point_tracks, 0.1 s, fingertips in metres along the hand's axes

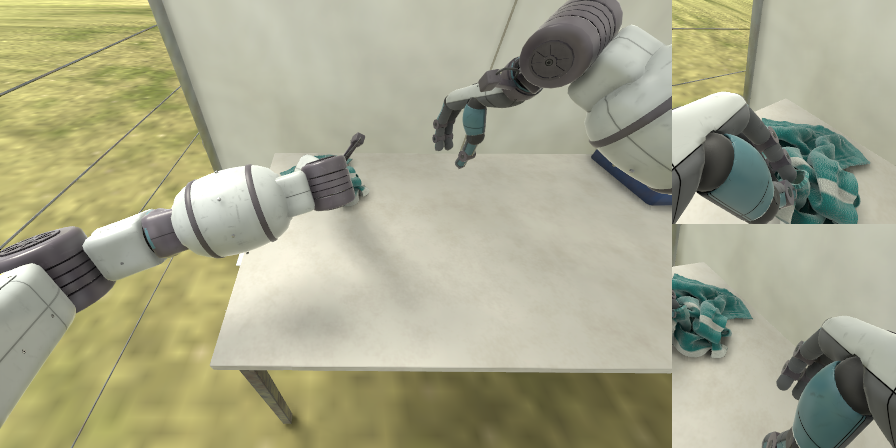R 251 -158 586, 0 69 72, -25 -70 67, 50, tips 21 23 153, 30 93 155, 6 93 155. L -14 -118 727, 39 10 92, 82 41 -39, 0, tips 22 -51 151, 30 -71 154, 6 -67 152. Base. Head 0 46. Camera 545, 0 -70 -72
0: (471.2, 91.7, 0.499)
1: (460.3, 158.3, 0.562)
2: (442.8, 141.5, 0.609)
3 thumb: (0.021, 0.023, 0.153)
4 index: (0.030, 0.093, 0.155)
5 middle: (0.006, 0.093, 0.155)
10: (308.5, 166.1, 0.617)
11: (332.9, 180.4, 0.723)
12: (326.8, 177.7, 0.731)
13 thumb: (0.022, -0.051, 0.151)
14 index: (0.030, -0.071, 0.154)
15 middle: (0.006, -0.067, 0.152)
base: (0.000, 0.000, 0.000)
head: (0.000, 0.801)

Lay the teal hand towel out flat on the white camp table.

0: (471.2, 91.3, 0.498)
1: (460.3, 158.1, 0.561)
2: (442.8, 141.2, 0.608)
10: (306.1, 151.4, 0.594)
11: (333.6, 171.3, 0.696)
12: (327.8, 168.3, 0.705)
13 thumb: (0.024, -0.069, 0.144)
14 index: (0.029, -0.057, 0.149)
15 middle: (0.007, -0.064, 0.151)
head: (0.002, 0.801)
